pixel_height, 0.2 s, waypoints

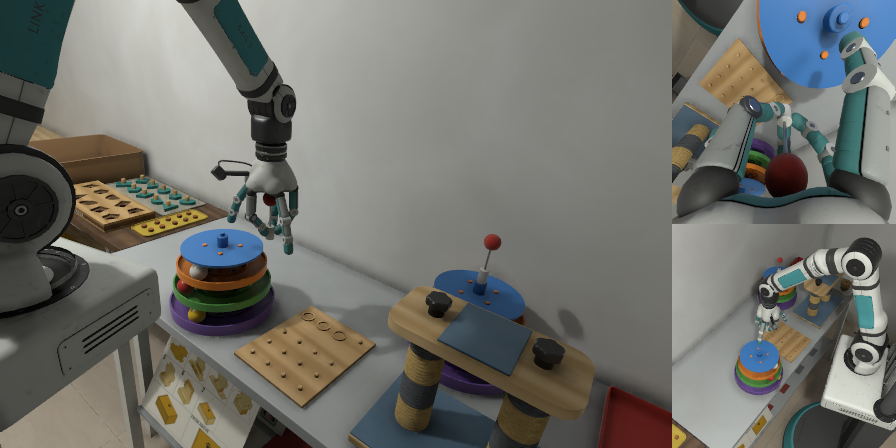R -104 357 755, 1 100 0, 67 -1 75, 12, tips 0 -12 145, 90 -29 145, 8 12 145, -8 12 145, -90 -29 145. Base. Camera 583, 4 40 91, 100 -9 0

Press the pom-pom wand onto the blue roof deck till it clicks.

R245218235500498501488t500526481i501500500m486481485r514480483l500500500
